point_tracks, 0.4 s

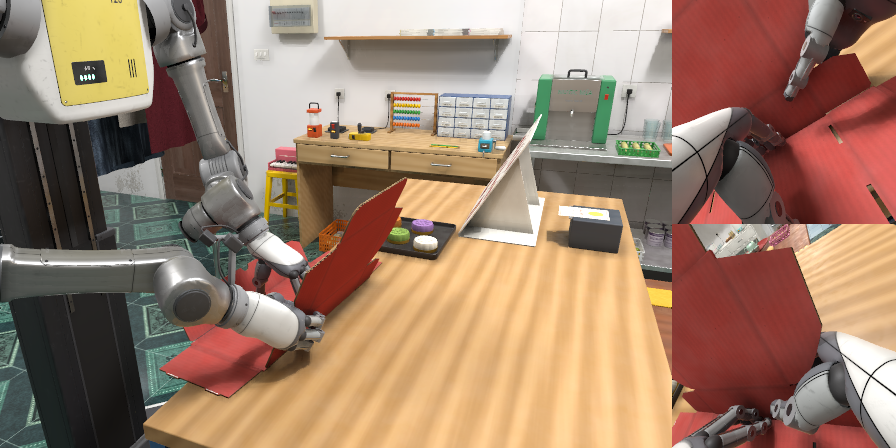R -57 152 881, 26 9 96, 83 48 -27, 12, tips 17 43 133, 24 73 135, 7 70 135, -11 68 132. L -97 163 985, 5 94 34, -92 -10 39, 103, tips 9 8 133, 24 -109 136, 6 -113 135, -11 -113 131. Base. Camera 1366, -1 -94 -35
0: (275.7, 317.8, 0.766)
1: (293.8, 307.0, 0.886)
2: (309.2, 317.0, 0.877)
3: (0.017, 0.043, 0.133)
4: (0.024, 0.073, 0.135)
5: (0.007, 0.070, 0.135)
6: (-0.011, 0.068, 0.132)
10: (278.8, 250.7, 0.944)
11: (256.4, 303.6, 1.008)
12: (313.1, 314.0, 0.961)
13: (0.009, 0.008, 0.133)
14: (0.024, -0.109, 0.136)
15: (0.006, -0.113, 0.135)
16: (-0.011, -0.113, 0.131)
base: (0.000, 0.000, 0.000)

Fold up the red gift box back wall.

0: (265.7, 316.3, 0.776)
1: (290.9, 309.5, 0.893)
2: (304.4, 316.8, 0.883)
3: (0.017, 0.047, 0.133)
4: (0.025, 0.071, 0.134)
5: (0.006, 0.068, 0.135)
6: (-0.011, 0.066, 0.131)
10: (278.6, 251.8, 0.945)
11: (256.4, 304.8, 1.009)
12: (313.4, 314.8, 0.962)
13: (0.010, 0.006, 0.133)
14: (0.025, -0.113, 0.135)
15: (0.006, -0.115, 0.135)
